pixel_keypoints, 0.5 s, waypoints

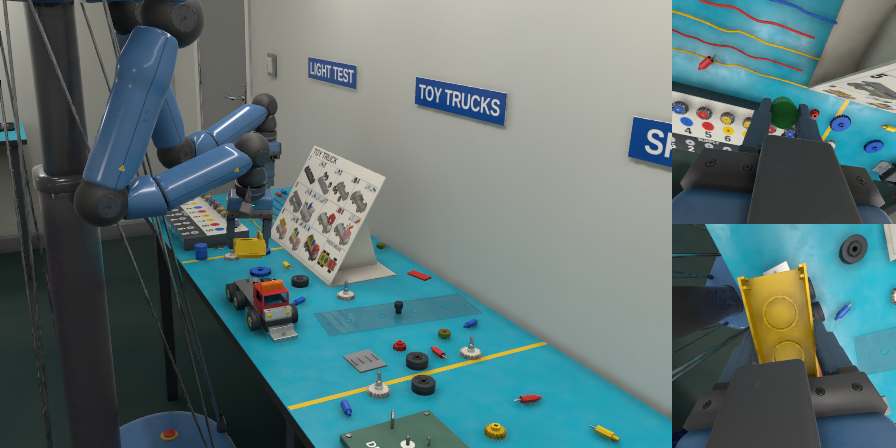R -197 38 1530, -11 85 51, 98 0 21, 67. L -210 -129 2047, -1 95 31, 52 27 -81, 32. Base. Camera 668, 1 -95 -31

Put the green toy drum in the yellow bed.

R395498494375567494409560502 L429375499431435506428433493 B500500500
